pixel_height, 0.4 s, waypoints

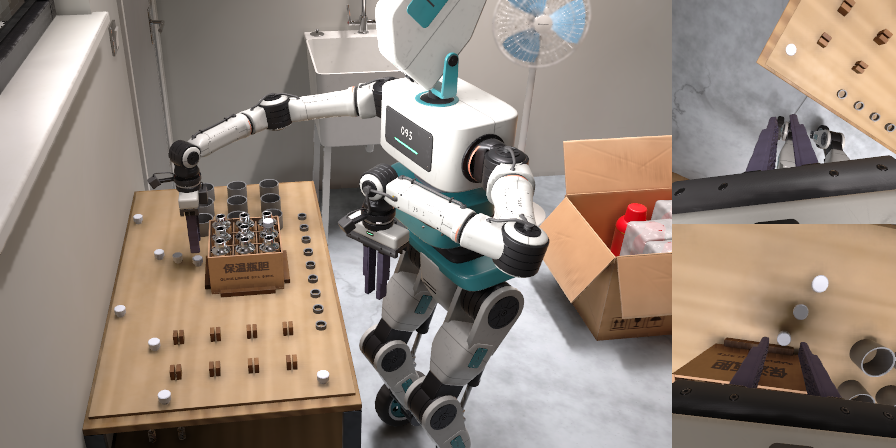R -374 1063 1675, 1 100 0, -13 0 99, 48. L 84 938 1291, 0 100 0, -75 0 67, 20. Base. Camera 1145, 0 51 86, 100 0 0

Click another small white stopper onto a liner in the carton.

R196257032500500500500 L375289206 B500500500
